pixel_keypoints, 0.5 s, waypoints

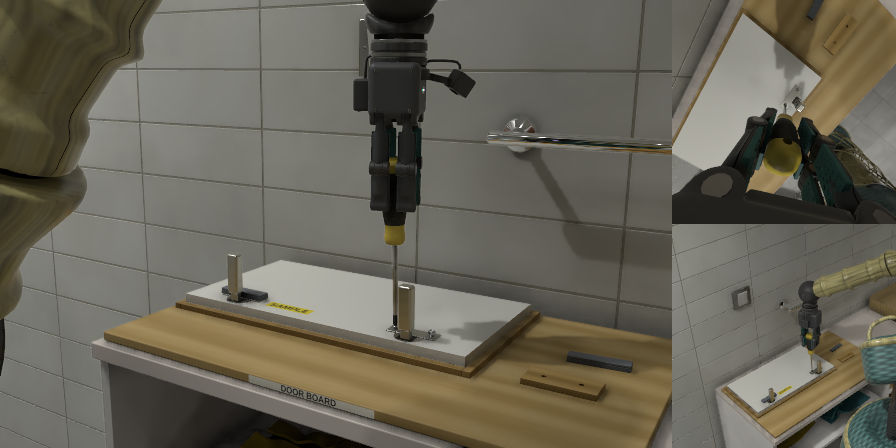R 70 -37 854, 0 98 21, -23 21 -95, 31. Camera 344, 0 -98 -21

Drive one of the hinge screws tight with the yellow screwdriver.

R559289496548443488568450503
